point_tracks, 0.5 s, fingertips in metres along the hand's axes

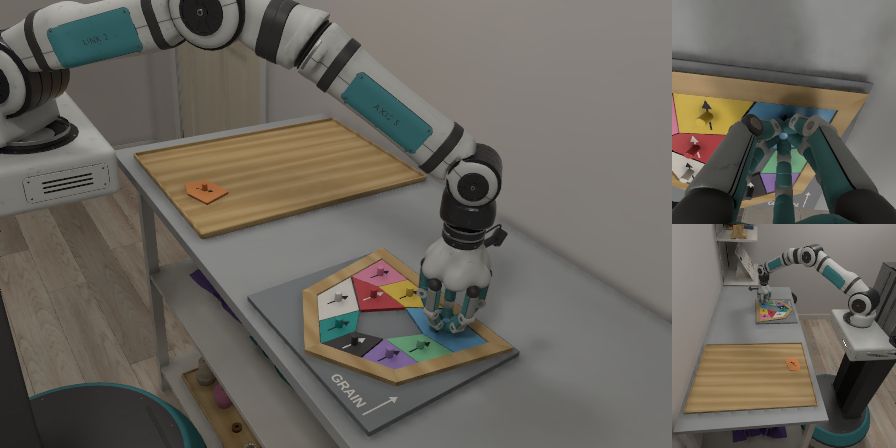R 171 150 959, -6 86 51, -22 49 -85, 5, tips 0 -11 146, 10 -4 146, 6 8 146, -6 8 146, -10 -4 146. Base. Camera 641, 6 -86 -51
0: (458.0, 255.4, 0.898)
1: (445.9, 314.8, 0.970)
2: (444.8, 324.9, 0.949)
3 thumb: (0.000, -0.011, 0.146)
4 index: (0.010, -0.004, 0.146)
5 middle: (0.006, 0.008, 0.146)
6 ring: (-0.006, 0.008, 0.146)
7 little: (-0.010, -0.004, 0.146)
base: (0.000, 0.000, 0.000)

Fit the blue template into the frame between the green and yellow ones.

0: (458.8, 254.5, 0.897)
1: (446.9, 312.9, 0.972)
2: (445.6, 325.4, 0.945)
3 thumb: (0.000, -0.016, 0.145)
4 index: (0.014, -0.005, 0.145)
5 middle: (0.009, 0.012, 0.146)
6 ring: (-0.008, 0.012, 0.146)
7 little: (-0.014, -0.005, 0.146)
